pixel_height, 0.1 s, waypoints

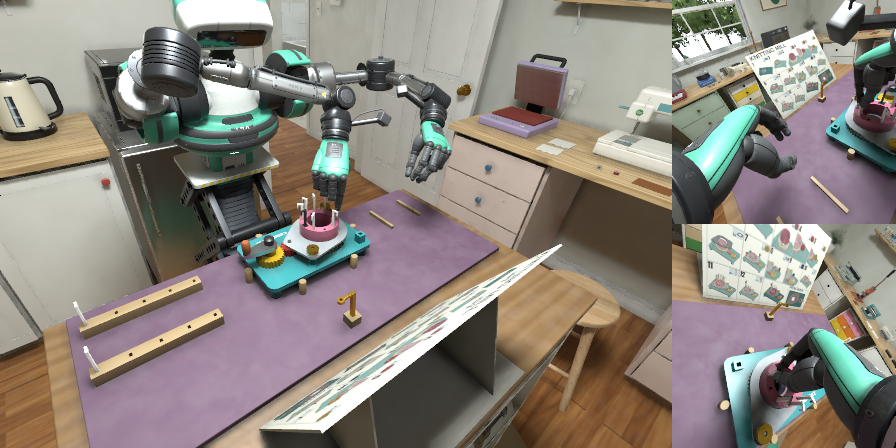R 21 408 667, 1 100 -3, -9 -3 -100, 0, tips 14 37 125, 16 53 126, 7 44 64, -10 42 58, -22 41 52. L 205 381 772, -37 88 -29, -21 23 95, 31, tips 15 -24 124, 23 -69 125, 6 -70 125, -10 -40 66, -22 -39 60. Base. Camera 558, 2 57 82, 100 -4 0

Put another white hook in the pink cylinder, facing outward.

R337203149500500500507t501494499i499512499m500499505r500500502l500499502 L412173177500500500501t500500500i500499500m500499500r500499500l500500500 B500500500
